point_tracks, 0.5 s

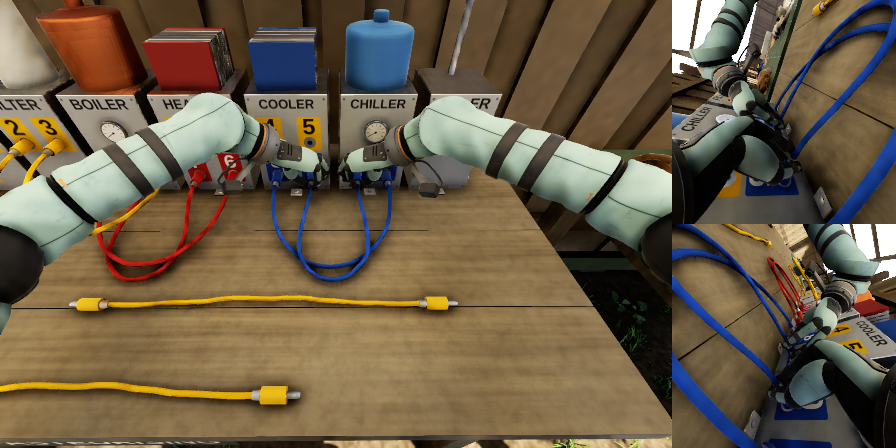R 39 -78 560, -11 37 92, -99 -16 -6, 5, tips 14 28 105, 15 43 106, 4 50 106. L -48 -81 558, 14 34 93, -99 9 12, 6, tips 15 -29 104, 23 -45 106, 4 -50 105. Base. Head 0 27. Camera 389, 0 -70 -72
0: (368.5, 145.5, 0.449)
1: (361.3, 184.3, 0.561)
2: (348.5, 182.1, 0.560)
3: (0.014, 0.028, 0.105)
4: (0.015, 0.043, 0.106)
5: (0.004, 0.050, 0.106)
10: (293.3, 145.3, 0.446)
11: (303.8, 182.2, 0.559)
12: (316.9, 180.8, 0.556)
13: (0.015, -0.029, 0.104)
14: (0.023, -0.045, 0.106)
15: (0.004, -0.050, 0.105)
base: (0.000, 0.000, 0.000)
head: (0.001, 0.473)

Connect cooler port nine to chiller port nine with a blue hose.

0: (368.8, 145.0, 0.447)
1: (366.2, 185.0, 0.559)
2: (344.0, 181.1, 0.557)
3: (0.012, 0.020, 0.105)
4: (0.018, 0.058, 0.105)
5: (0.004, 0.058, 0.105)
10: (293.2, 145.6, 0.445)
11: (298.9, 183.2, 0.559)
12: (321.7, 180.7, 0.554)
13: (0.012, -0.020, 0.104)
14: (0.017, -0.059, 0.104)
15: (0.003, -0.057, 0.105)
head: (0.002, 0.474)
